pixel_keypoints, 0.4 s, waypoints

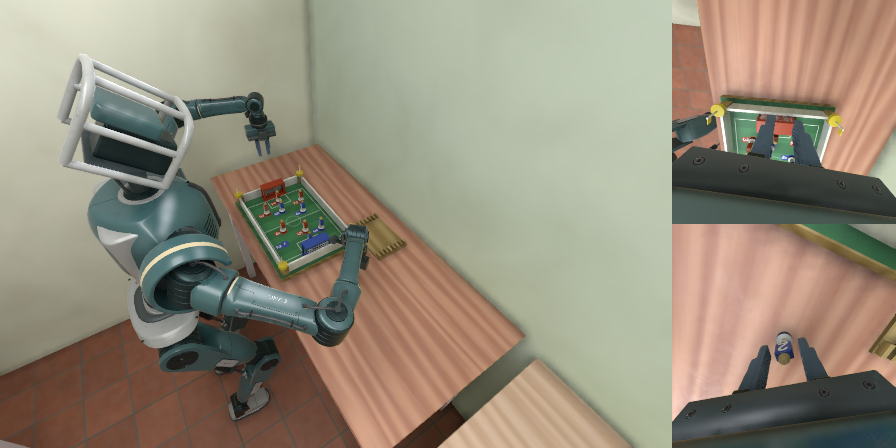R 58 179 1059, -1 70 72, 41 -65 64, 39. L -300 -301 1293, -1 70 71, 91 -29 30, 25. Base. Camera 925, 1 -70 -72

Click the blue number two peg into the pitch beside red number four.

R518546505514581516517575493 L423351500 B500500500
